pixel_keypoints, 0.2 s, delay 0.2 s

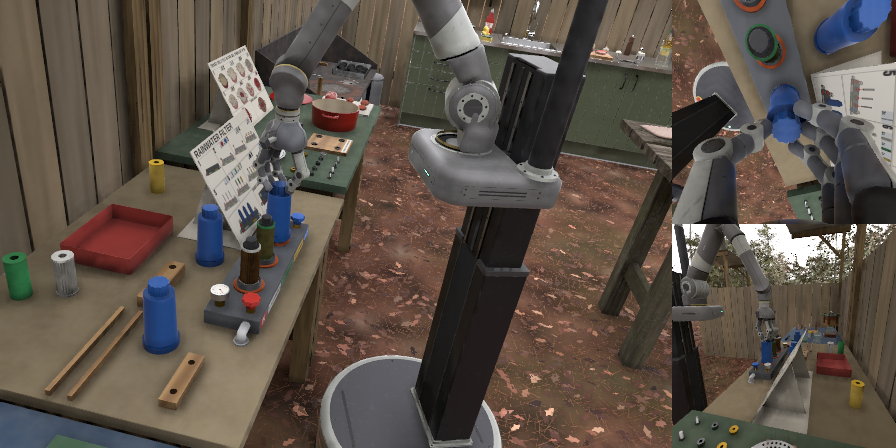R -142 -107 1403, -12 87 49, -84 -35 41, 36, tips 0 -27 176, 30 21 177, 0 32 179, -30 18 177. Base. Camera 813, 12 -87 -48

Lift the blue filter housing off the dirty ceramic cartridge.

R449372501453436514437436488t500510497i500500500m500491499r500500500 B500500500
